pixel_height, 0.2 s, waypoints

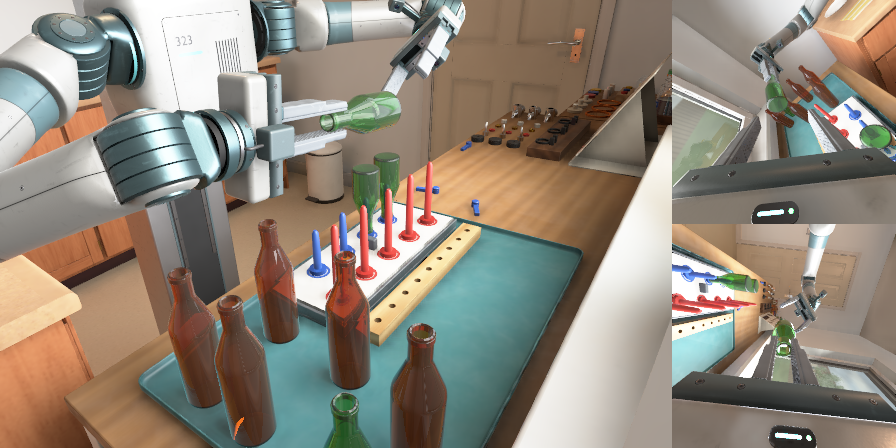R -10 156 582, 61 11 78, 8 -99 8, 24. L 99 155 757, -39 35 -85, -56 64 52, 88. Base. Camera 498, -2 47 88, 100 5 0

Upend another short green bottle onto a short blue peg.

R331114341509498492490 L390095336490500508500 B500500500
